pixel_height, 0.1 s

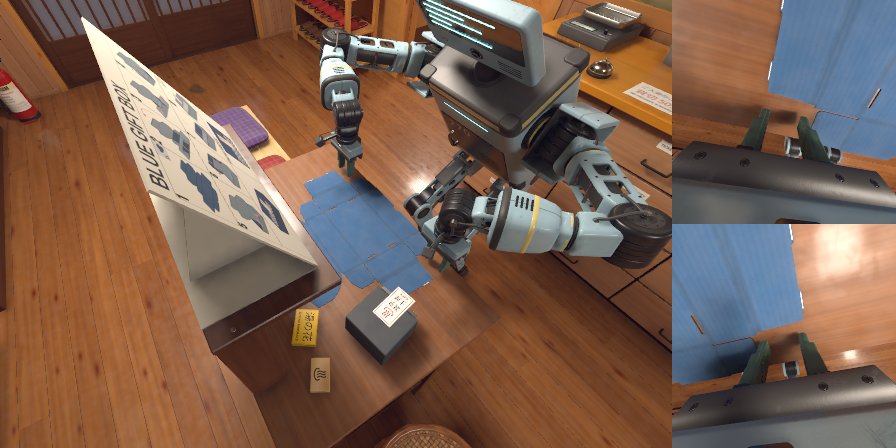R 29 759 820, 0 100 0, -53 0 85, 40. L 260 758 464, 0 100 0, -55 0 84, 40. Base. Camera 784, 0 79 61, 100 1 0

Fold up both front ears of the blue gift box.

R347171012 L432260012500501500500 B500500500
